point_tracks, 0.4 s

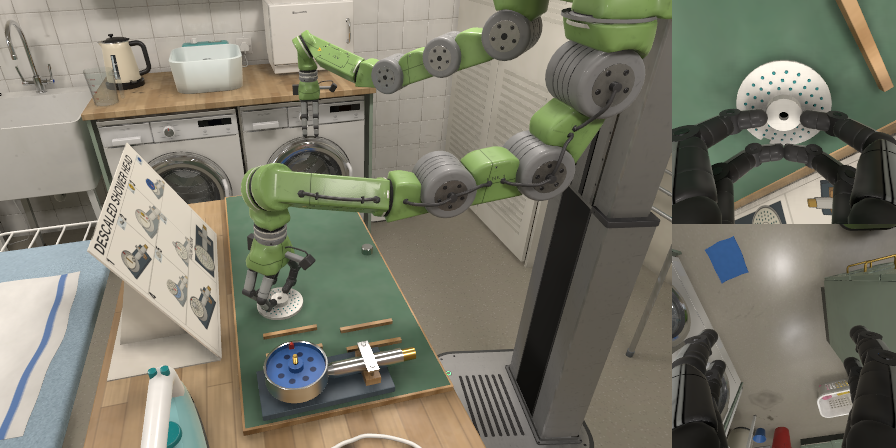R -84 -332 1621, 3 85 52, 3 52 -85, 126, tips 18 -74 147, 18 74 147, -18 74 147, -18 -74 147. L -128 145 966, -6 82 57, -47 48 -74, 28, tips 18 21 131, 18 -22 130, -18 -6 130, -18 7 130. Base. Camera 653, -2 -85 -53
0: (308.1, 87.9, 1.558)
1: (310.4, 116.3, 1.683)
2: (309.7, 131.6, 1.559)
3: (0.018, -0.074, 0.147)
4: (0.018, 0.074, 0.147)
5: (-0.018, 0.074, 0.147)
6: (-0.018, -0.074, 0.147)
10: (269.8, 248.3, 0.898)
11: (263.8, 303.0, 0.948)
12: (277.5, 289.0, 0.984)
13: (0.018, 0.021, 0.131)
14: (0.018, -0.022, 0.130)
15: (-0.018, -0.006, 0.130)
16: (-0.018, 0.007, 0.130)
base: (0.000, 0.000, 0.000)

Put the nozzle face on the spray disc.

0: (308.1, 87.9, 1.558)
1: (310.4, 116.3, 1.683)
2: (309.6, 131.6, 1.559)
10: (269.8, 244.8, 0.893)
11: (266.1, 297.8, 0.949)
12: (275.5, 288.2, 0.973)
13: (0.018, 0.016, 0.129)
14: (0.018, -0.014, 0.127)
15: (-0.018, -0.001, 0.127)
16: (-0.018, 0.001, 0.127)
